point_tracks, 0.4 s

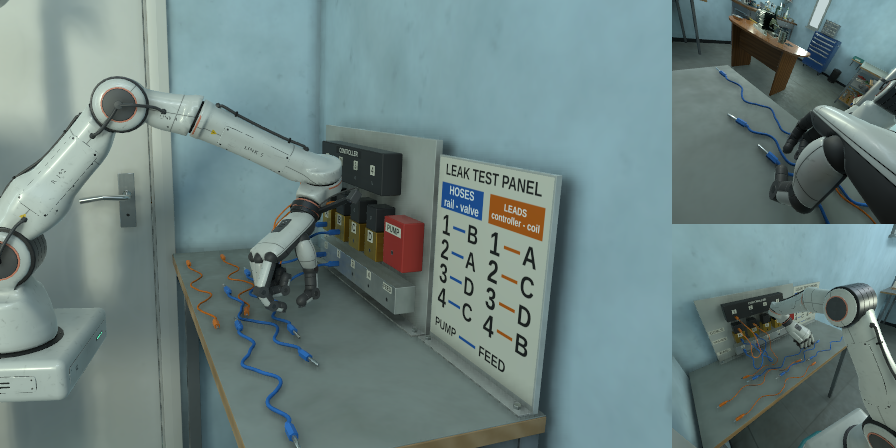R -85 168 1120, 13 99 2, -76 11 -64, 12, tips 25 43 154, 25 90 156, 9 62 105, -14 57 94, -30 55 85. Base. Camera 436, 2 -98 -21
0: (282.5, 248.2, 1.118)
1: (297.4, 307.9, 1.130)
2: (284.1, 311.4, 1.110)
3: (0.025, 0.043, 0.154)
4: (0.025, 0.090, 0.156)
5: (0.009, 0.062, 0.105)
6: (-0.014, 0.057, 0.094)
7: (-0.030, 0.055, 0.085)
base: (0.000, 0.000, 0.000)

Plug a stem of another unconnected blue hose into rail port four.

0: (282.4, 249.8, 1.116)
1: (297.3, 309.6, 1.129)
2: (284.1, 313.1, 1.108)
3: (0.024, 0.043, 0.155)
